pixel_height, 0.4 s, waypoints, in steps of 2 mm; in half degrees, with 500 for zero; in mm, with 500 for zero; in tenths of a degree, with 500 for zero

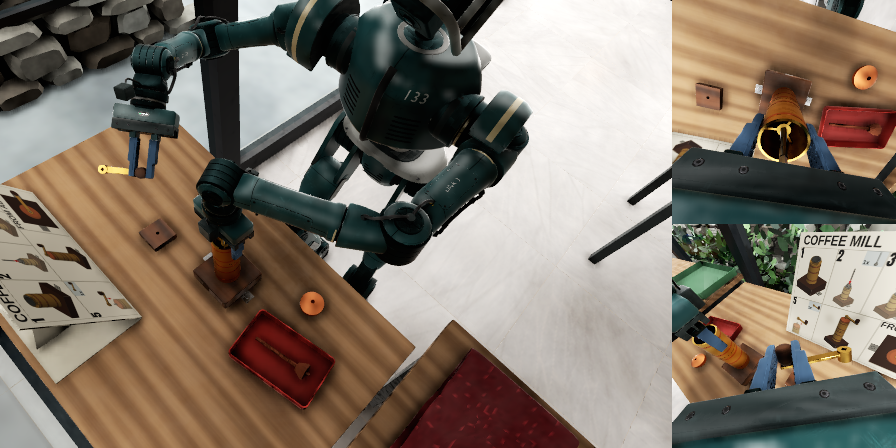R -249 752 523, -3 56 -83, -100 -1 3, 20. L -80 818 417, 0 100 0, 74 0 -67, 55. Base. Camera 1754, 15 85 50, 99 -17 0

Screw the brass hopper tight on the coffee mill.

R141170501500500500480 L225241469500588500490 B500500500
